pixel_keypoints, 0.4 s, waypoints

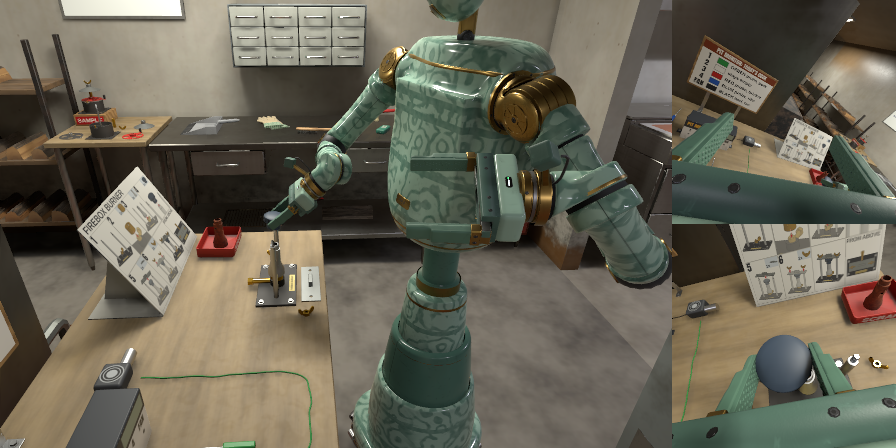R -163 -14 1152, -76 60 24, -9 -47 88, 55. L 105 -38 563, -98 -3 20, 15 -75 64, 110. Base. Camera 757, 1 -88 -47

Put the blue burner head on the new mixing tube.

R472471536438519541440501531 L679459499 B500500500
